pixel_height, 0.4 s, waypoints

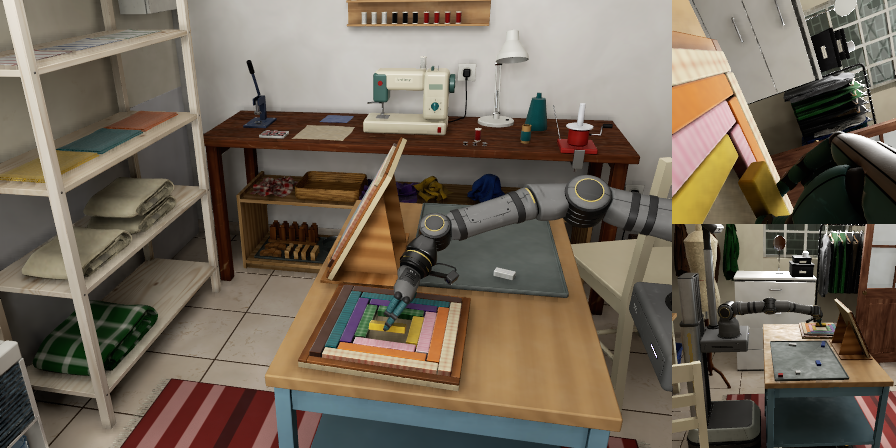R 86 655 997, -47 86 -18, -26 -33 -91, 10, tips 13 24 104, 14 54 105, 5 38 53. Base. Camera 702, -1 40 92, 100 3 0

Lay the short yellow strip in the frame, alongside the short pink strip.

R388330029500500500490t502510497i501490497m500500500 B500500500
